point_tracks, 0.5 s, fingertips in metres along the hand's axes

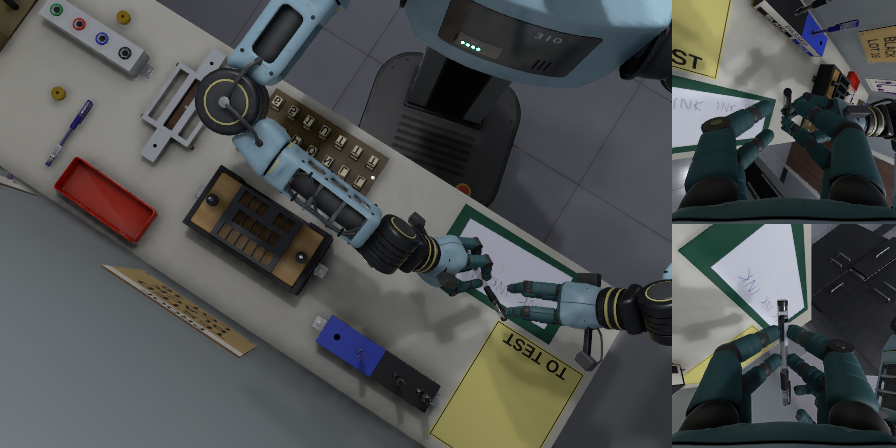R 238 79 1058, 72 22 65, 62 -63 -47, 3, tips 18 -10 130, 19 9 130, -19 9 130, -19 -9 130. L 295 124 990, -67 3 74, -73 -23 -64, 23, tips 19 19 131, 19 -20 131, -19 -19 131, -19 19 131. Base. Camera 1186, -1 -11 -99
0: (431.0, 256.3, 0.980)
1: (470.1, 273.6, 1.064)
2: (479.8, 265.7, 1.053)
3 thumb: (0.018, -0.010, 0.130)
4 index: (0.019, 0.009, 0.130)
5 middle: (-0.019, 0.009, 0.130)
6 ring: (-0.019, -0.009, 0.130)
10: (594.5, 306.3, 0.901)
11: (513.4, 299.3, 0.976)
12: (527.9, 303.2, 1.004)
13 thumb: (0.019, 0.019, 0.131)
14 index: (0.019, -0.020, 0.131)
15 middle: (-0.019, -0.019, 0.131)
16 ring: (-0.019, 0.019, 0.131)
base: (0.000, 0.000, 0.000)

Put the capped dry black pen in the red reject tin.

0: (360.8, 240.9, 0.959)
1: (397.5, 255.5, 1.055)
2: (407.6, 254.1, 1.043)
3 thumb: (0.018, 0.015, 0.115)
4 index: (0.020, -0.029, 0.099)
5 middle: (-0.018, -0.028, 0.101)
6 ring: (-0.018, 0.027, 0.102)
10: (603.9, 306.7, 0.890)
11: (521.1, 299.5, 0.966)
12: (535.6, 303.5, 0.994)
15 middle: (-0.019, -0.020, 0.131)
16 ring: (-0.019, 0.020, 0.131)
